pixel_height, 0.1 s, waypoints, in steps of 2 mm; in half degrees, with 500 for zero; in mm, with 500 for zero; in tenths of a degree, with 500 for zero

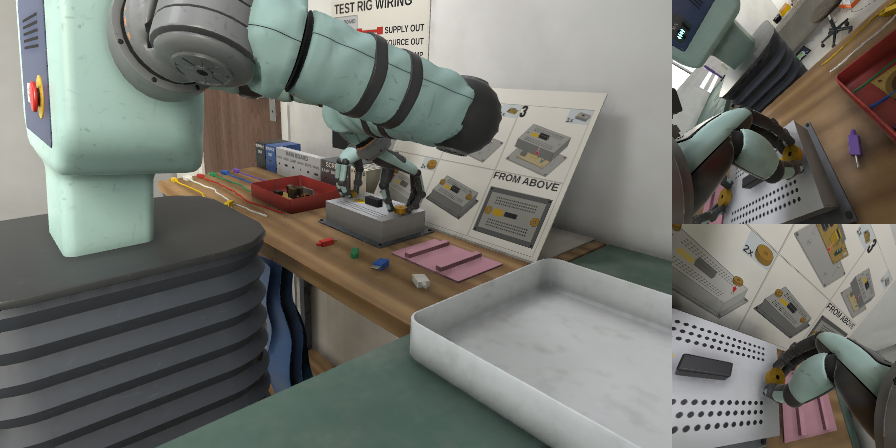R 117 262 883, 0 100 1, 100 0 7, 20, tips 15 22 104, 20 55 106, 6 55 106. L 28 262 1004, 0 100 0, 66 0 76, 20, tips 13 -22 105, 20 -55 106, 4 -53 106. Base. Camera 1144, 0 32 95, 100 1 0

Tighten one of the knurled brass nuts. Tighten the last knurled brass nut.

R400205441499445500512t499494500i500507500m500507500 L350190441501444501513t500506500i500494500m501491499 B501500500
